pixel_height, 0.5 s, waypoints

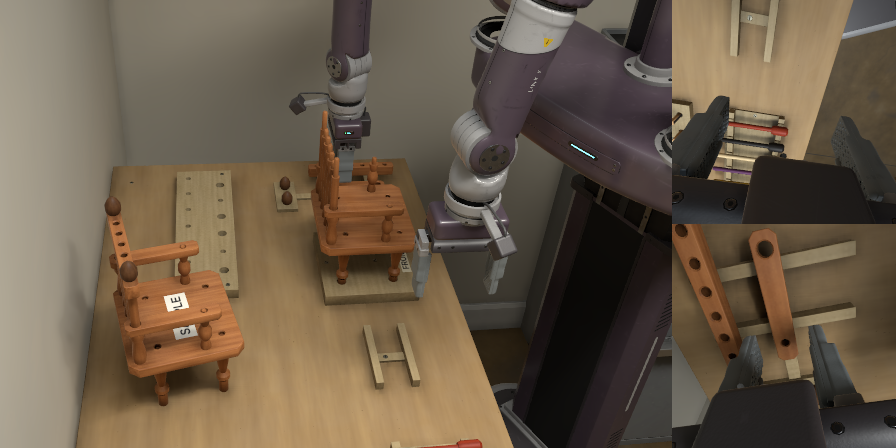R 62 858 1287, 1 100 -1, 13 -1 -99, 42. L 203 722 819, -1 100 0, 99 1 13, 90. Base. Camera 925, 4 61 79, 100 -6 0

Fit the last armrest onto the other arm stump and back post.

R342182031500500500500 L454282203 B500500500
